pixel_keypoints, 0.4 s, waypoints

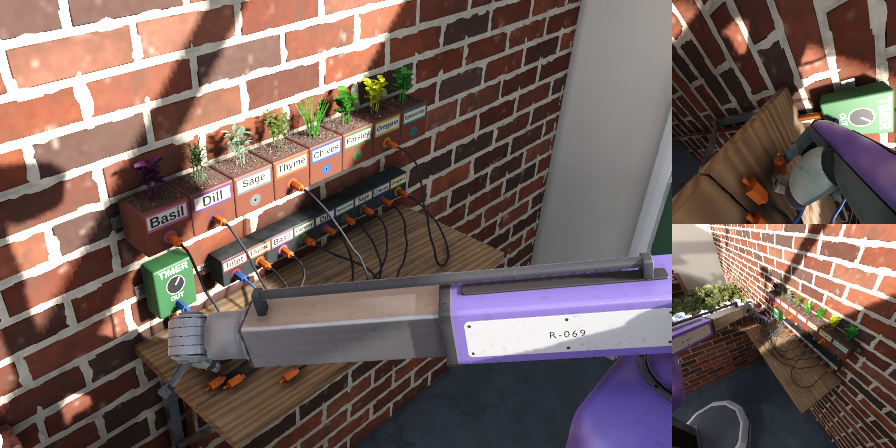R -230 260 1216, 38 58 72, -67 -36 65, 0, tips 15 39 121, 16 62 122, 7 33 76, -8 29 68, -17 30 59. Base. Camera 878, 0 -85 -53

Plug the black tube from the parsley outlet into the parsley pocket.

R371628525380710501375702502t502511495i501489497m500499495r500500496l501501500 B500500500
